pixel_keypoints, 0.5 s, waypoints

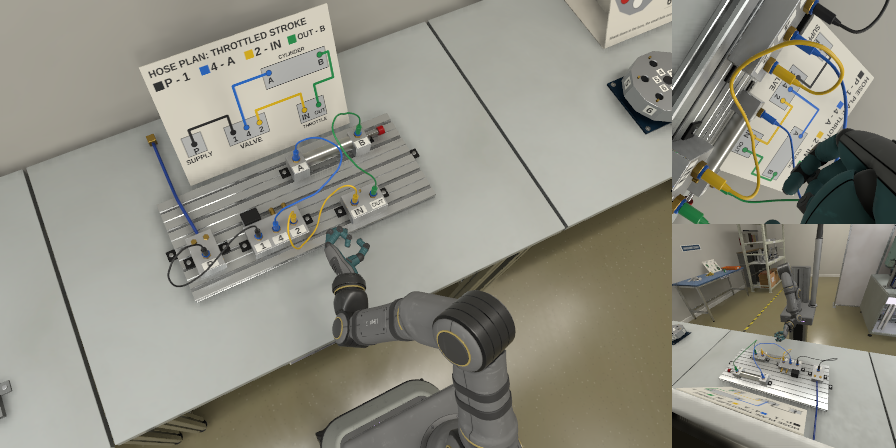R 38 19 1150, 51 -65 56, -83 -55 11, 14, tips 14 21 90, 14 58 92, 6 37 62. Camera 2048, 4 -38 -92

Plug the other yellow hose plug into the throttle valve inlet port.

R490581464529527466513511467t499500500i500501500m500500499
